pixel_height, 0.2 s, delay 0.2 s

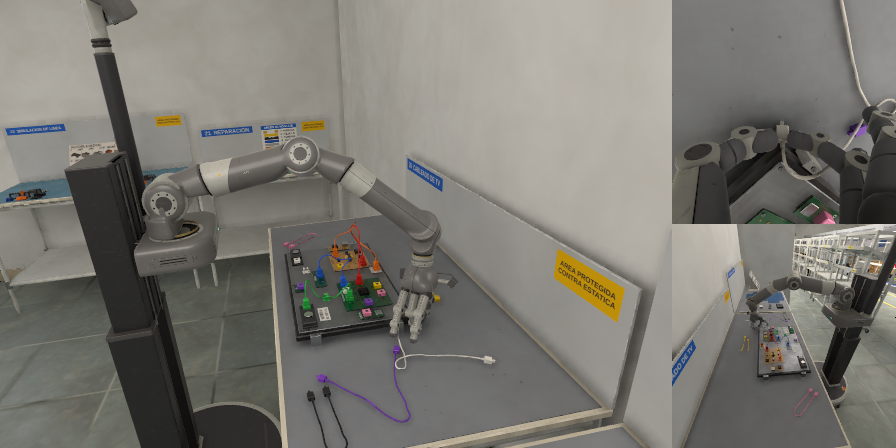R 197 715 1018, -8 98 -19, -56 -20 -80, 9, tips 0 -19 157, 30 102 172, 0 14 161, -30 102 173. Base. Camera 739, -2 36 93, 100 6 0

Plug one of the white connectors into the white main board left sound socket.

R418323017476493474491t500504499i500495503m500493497r500494502 B500500500
